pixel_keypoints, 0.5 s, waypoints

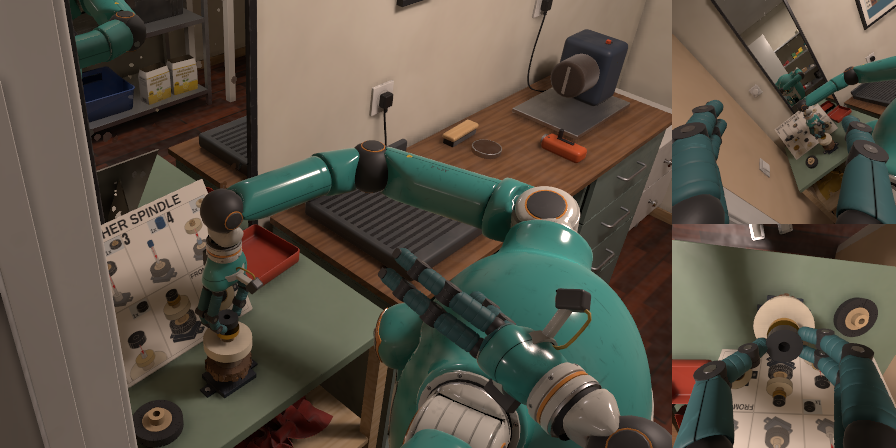R -197 168 1312, -6 81 59, -59 45 -67, 30, tips 0 -25 145, 12 23 146, -12 22 146. L 106 63 718, -53 -52 67, 64 28 72, 126, tips 0 75 145, 12 -74 147, -12 -74 147. Base. Camera 1085, 6 -80 -59

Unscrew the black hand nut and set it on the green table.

R389560499387628496393647503t500512497i500491498m500492498 L690712500 B500500500
